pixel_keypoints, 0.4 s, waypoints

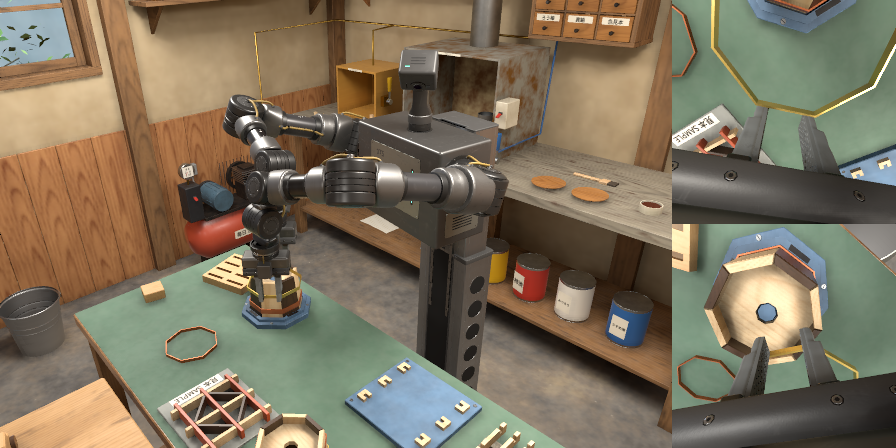R -159 109 1470, 3 89 46, 100 -1 -4, 33. L -163 179 1331, 3 90 44, 100 -2 -4, 33. Base. Camera 920, -3 -89 -45

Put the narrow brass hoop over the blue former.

R437480552432535550450535549 L427518559440578557423577557 B500500500
